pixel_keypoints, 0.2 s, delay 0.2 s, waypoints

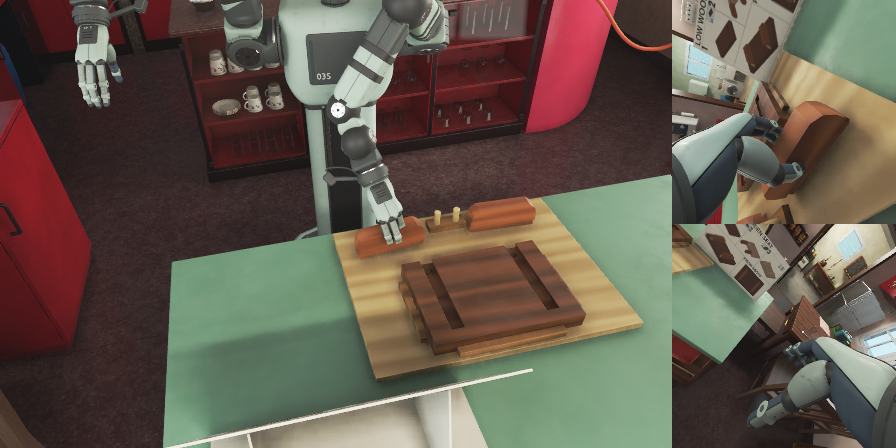R -433 -260 1007, 5 75 66, 2 66 -75, 81, tips 13 -10 103, 18 89 104, 3 90 105, -11 90 102. L 113 19 1094, 29 67 68, -28 -62 73, 27, tips 13 -19 104, 20 -58 106, 5 -58 105, -8 -34 52. Base. Camera 798, -5 -75 -65

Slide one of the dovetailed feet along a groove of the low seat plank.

R254205501284281500268317500 L539439493551496488555511497t502478493i498513497m499511496r500500498 B500500500
